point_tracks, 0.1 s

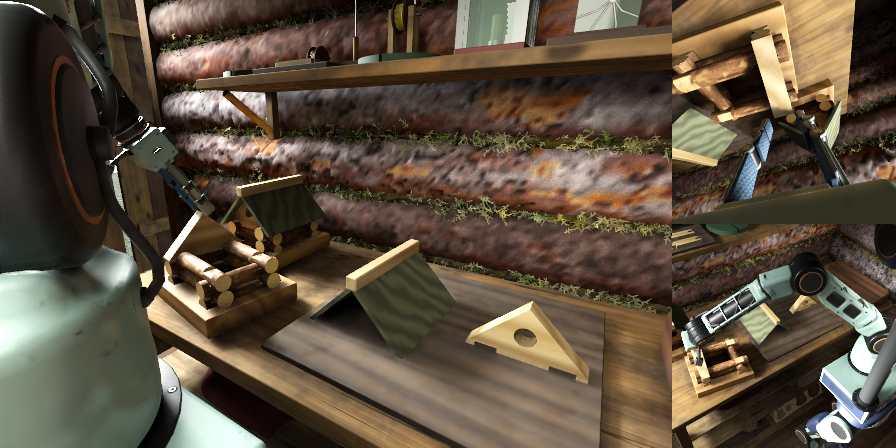R -303 -47 802, 41 66 64, -71 -22 67, 44. Base. Camera 391, -1 -96 -29
0: (158.7, 160.0, 0.725)
1: (204.3, 204.5, 0.780)
2: (191.2, 199.3, 0.823)
base: (0.000, 0.000, 0.000)

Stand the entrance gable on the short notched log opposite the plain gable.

0: (170.4, 144.1, 0.715)
1: (212.5, 193.3, 0.766)
2: (201.1, 186.4, 0.812)
